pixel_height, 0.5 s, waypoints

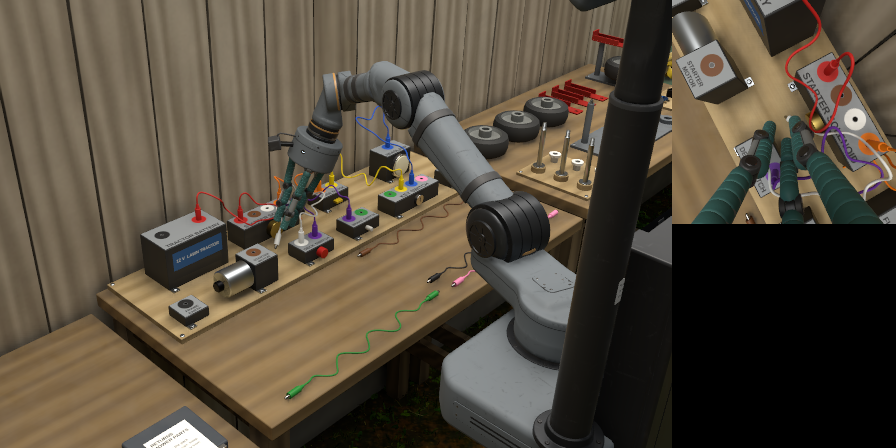R -100 853 1496, -37 92 -10, -81 -27 52, 21. Base. Camera 937, 0 50 87, 100 -1 0

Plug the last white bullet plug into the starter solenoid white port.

R279235041501500500500
